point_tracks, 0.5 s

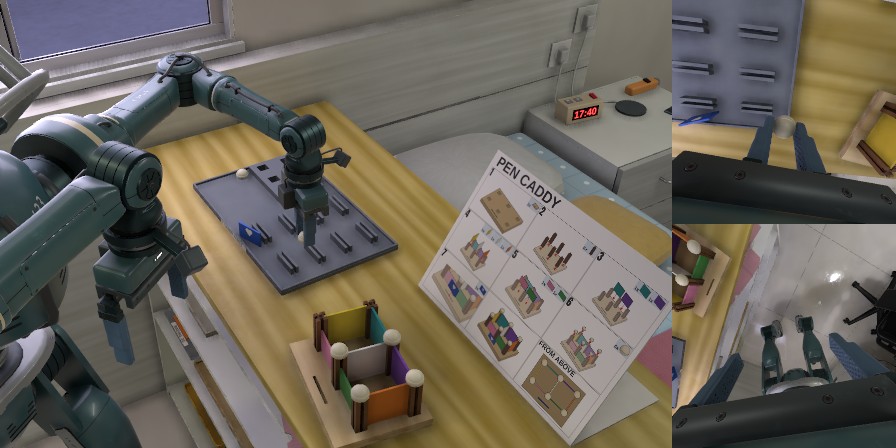R -221 115 919, 0 80 60, -37 56 -74, 110. L -56 18 1408, -1 79 61, 41 55 -72, 26. Base. Camera 980, 1 -80 -60
0: (136.8, 240.7, 0.847)
1: (180.1, 285.1, 0.968)
2: (120.8, 355.6, 0.871)
10: (303.2, 178.9, 1.335)
11: (309.4, 239.9, 1.391)
12: (299.7, 225.9, 1.425)
base: (0.000, 0.000, 0.000)

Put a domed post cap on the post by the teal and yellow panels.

0: (136.8, 240.8, 0.847)
1: (180.0, 285.2, 0.968)
2: (120.7, 355.7, 0.871)
10: (346.9, 204.6, 1.245)
11: (348.1, 264.3, 1.310)
12: (343.7, 257.3, 1.325)
